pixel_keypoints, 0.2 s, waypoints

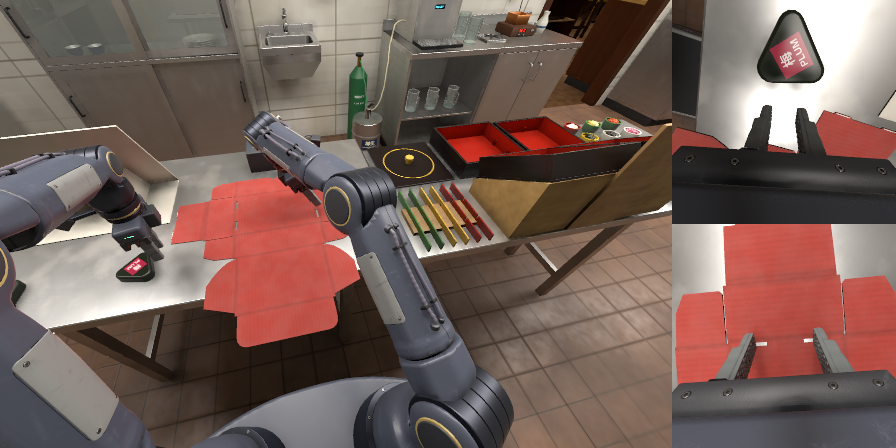R -61 -88 760, 44 52 73, 21 73 -65, 64. L -407 59 609, 0 67 74, -44 -66 60, 26. Base. Camera 549, 0 -67 -74

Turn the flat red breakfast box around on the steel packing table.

R456419524 L298496531326537526327559527 B500501500
